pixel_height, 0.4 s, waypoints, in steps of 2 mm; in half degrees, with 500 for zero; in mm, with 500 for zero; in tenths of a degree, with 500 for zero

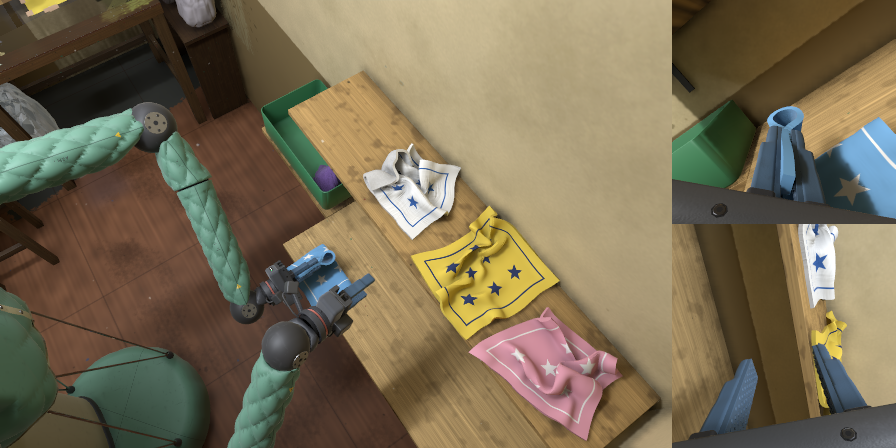R 40 957 315, 71 31 63, 23 -95 21, 50. L -79 1217 467, 83 0 56, 38 74 -56, 6. Base. Camera 2079, -2 90 43, 100 2 0

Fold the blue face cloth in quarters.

R363286561 L315265430505500502499 B500500500
